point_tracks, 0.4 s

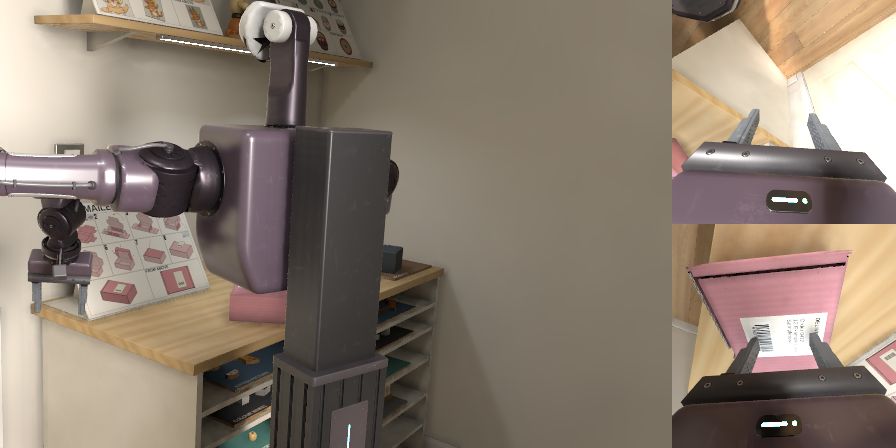R -200 149 1813, -8 93 37, -100 -6 -4, 72. L -550 164 1341, -22 85 48, -95 -8 -29, 70. Base. Camera 569, 7 -98 -18
0: (262.3, 237.4, 1.769)
1: (277.8, 279.2, 1.815)
2: (243.6, 277.2, 1.811)
10: (60.2, 255.5, 1.284)
11: (34.7, 304.4, 1.328)
12: (82.9, 306.4, 1.354)
base: (0.000, 0.000, 0.000)

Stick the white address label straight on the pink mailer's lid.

0: (262.2, 240.3, 1.770)
1: (277.6, 282.0, 1.816)
2: (243.4, 279.9, 1.812)
10: (60.3, 255.4, 1.283)
11: (34.7, 304.3, 1.328)
12: (82.9, 306.3, 1.354)
